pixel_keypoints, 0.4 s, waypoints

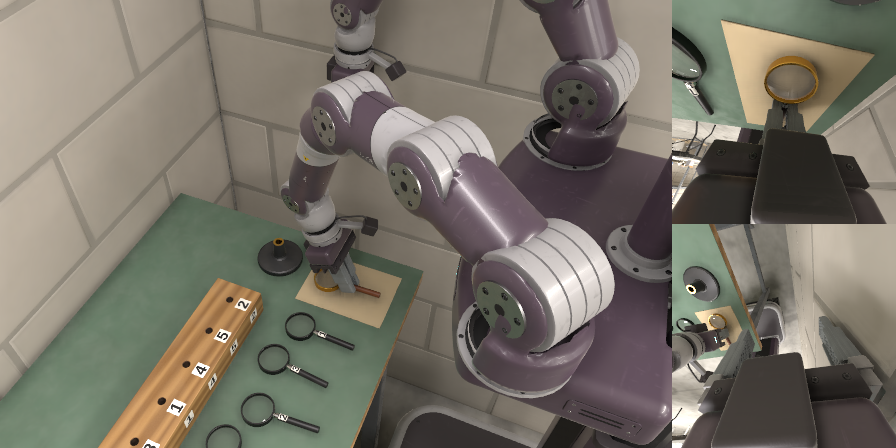R 31 -208 1154, 0 68 73, 39 -67 63, 94. L 24 111 1132, 34 74 57, 40 -67 63, 9. Camera 1742, 0 -68 -73

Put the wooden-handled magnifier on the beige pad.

R516256500503364500525314500 L489516497517571503507600491
